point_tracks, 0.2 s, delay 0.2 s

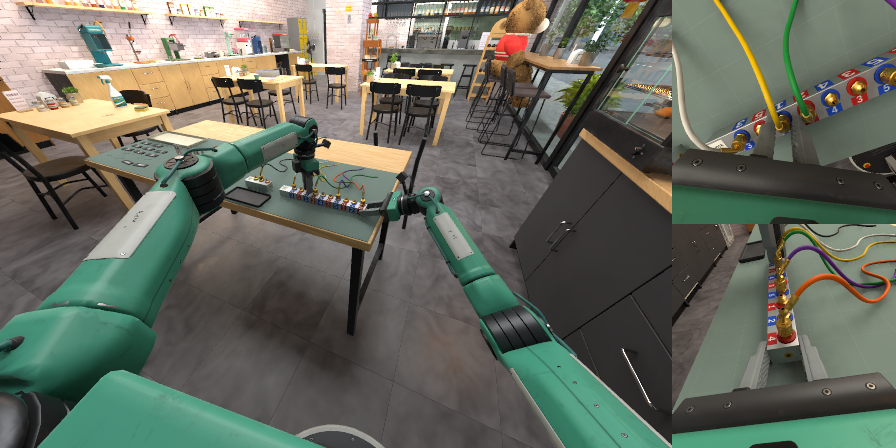R 100 -51 770, -85 7 52, 38 -59 71, 35. L -102 -131 821, 0 77 64, 51 55 -66, 18. Camera 474, 0 -77 -64
0: (399.0, 204.4, 0.708)
1: (361.7, 212.6, 0.751)
2: (366.3, 204.0, 0.790)
10: (304.4, 155.7, 0.745)
11: (309.4, 189.6, 0.809)
12: (305.0, 185.0, 0.834)

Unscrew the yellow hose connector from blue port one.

0: (399.0, 204.4, 0.709)
1: (362.1, 211.8, 0.754)
2: (365.8, 204.8, 0.786)
10: (304.1, 155.6, 0.745)
11: (310.2, 188.1, 0.816)
12: (303.9, 186.1, 0.826)
